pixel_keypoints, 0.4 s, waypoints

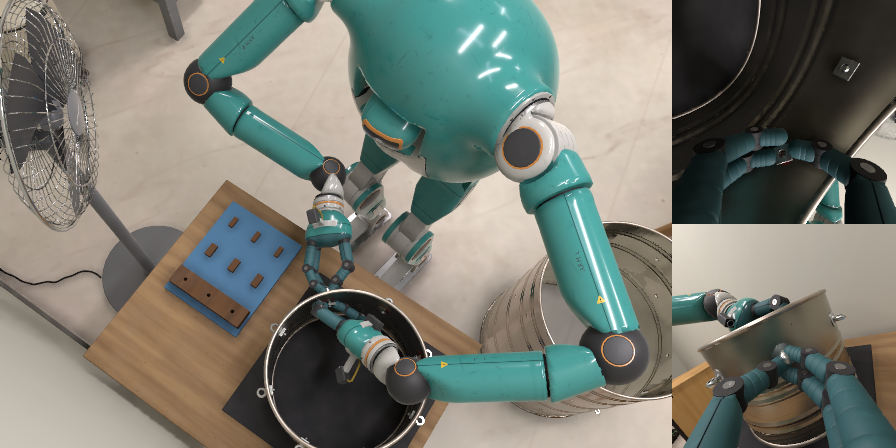R -12 118 1157, 2 92 -40, -94 15 30, 0, tips 0 -3 144, 12 8 147, -12 3 145. L -20 147 1146, -56 -40 72, -64 -33 -69, 5, tips 0 13 129, 12 -5 130, -12 -14 130. Base. Camera 1253, 4 -36 -93

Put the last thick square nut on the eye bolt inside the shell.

R492497479497592490491595499t500511495i500487495m500494497 L526669501484614503491619500t500498500i500499500m500504498 B500500500
